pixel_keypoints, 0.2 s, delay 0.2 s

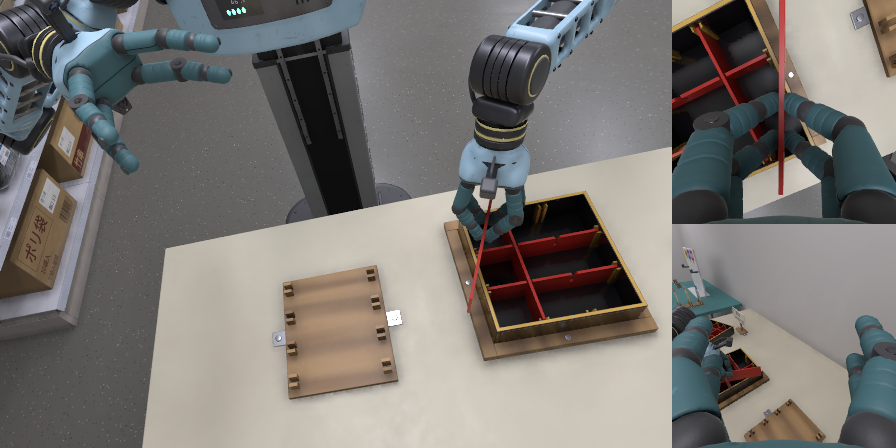R -157 -115 440, 83 41 -38, -54 74 -41, 112, tips 19 -66 131, 19 66 131, -19 66 131, -19 -66 131. L 209 1 663, 7 78 62, -93 -17 32, 0, tips 19 5 130, 19 -9 130, -19 -8 130, -19 5 130. Camera 687, -18 -56 -81

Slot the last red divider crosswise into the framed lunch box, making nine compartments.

R250262500377253500280386500 L703375493689490486704488492t500476484i500536472m500536472r500465472
